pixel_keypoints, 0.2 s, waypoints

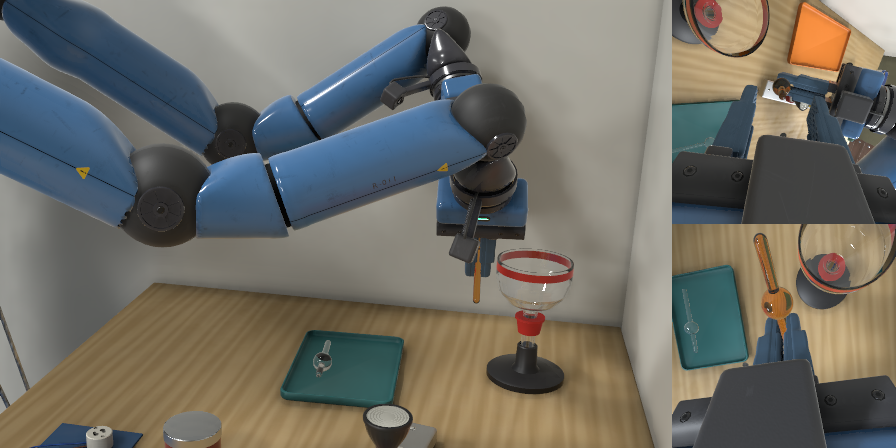R 167 44 986, 9 64 76, 99 5 -16, 7. L 179 -58 1041, 15 89 -43, -9 -42 -90, 50. Camera 512, 2 -96 -29

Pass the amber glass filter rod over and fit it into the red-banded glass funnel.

R644453500632554499648555500 L620335492643442502640467481
